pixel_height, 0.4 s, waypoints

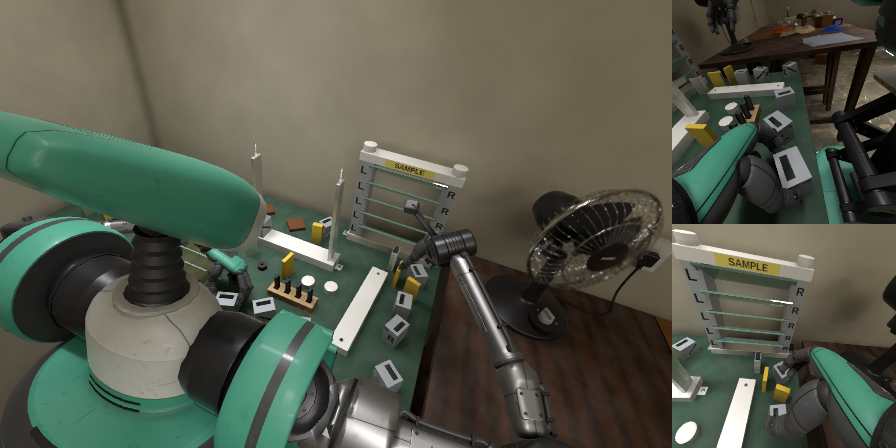R 240 521 554, -31 90 30, 68 0 73, 65, tips 15 6 125, 24 87 126, 6 87 126, -10 40 66, -21 39 60. L -211 685 526, -3 88 -47, -100 1 7, 50, tips 15 -12 125, 24 -77 126, 6 -76 126, -10 -40 66, -21 -39 60. Base. Camera 721, 6 62 78, 99 -10 0

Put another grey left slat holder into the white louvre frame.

R412257200500500500499t500500500i500500500m500500500l501500499 L228297036500500500482t502464491i499517496m500517495r500500498l501500497
